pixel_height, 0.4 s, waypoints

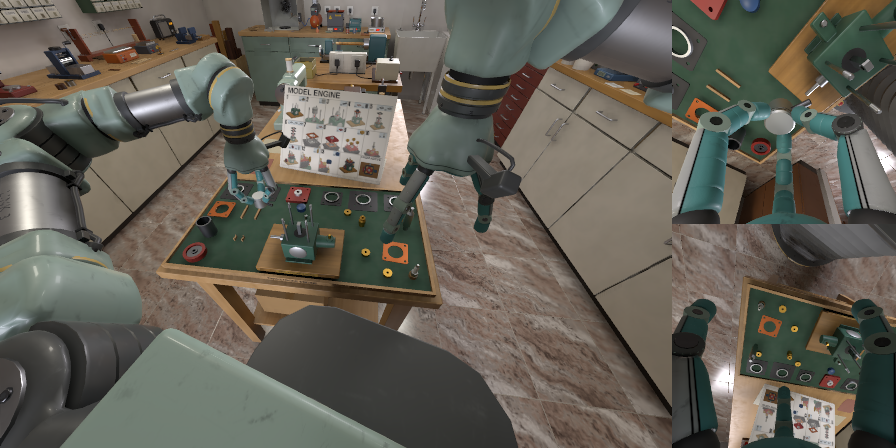R 136 241 251, 0 100 0, -93 0 37, 142, tips 0 -82 147, 71 41 147, -71 41 147. L -190 361 427, 0 100 0, 91 0 -42, 28, tips 0 18 146, 22 -12 146, -20 -11 147. Base. Head 22 47. Camera 533, 0 74 68, 100 0 0

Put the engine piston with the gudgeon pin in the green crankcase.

R423209292500500500500 L283190216500474500486t500491496i486507494m514507494 B500500500
